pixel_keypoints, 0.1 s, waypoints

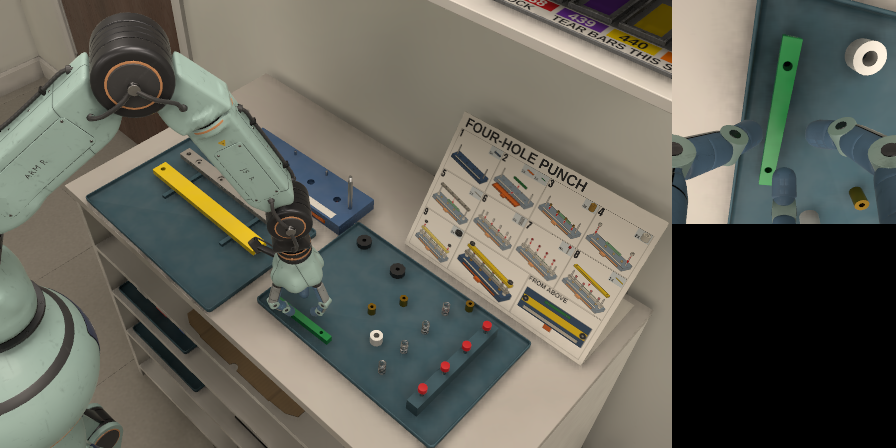R -61 147 1332, 6 67 74, 89 -38 27, 34, tips 0 -25 147, 22 13 147, -22 13 147. Base. Camera 1125, 0 -69 -73

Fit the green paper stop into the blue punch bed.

R462556500457627499476604504t500500500i500500500m500500500 B500500500
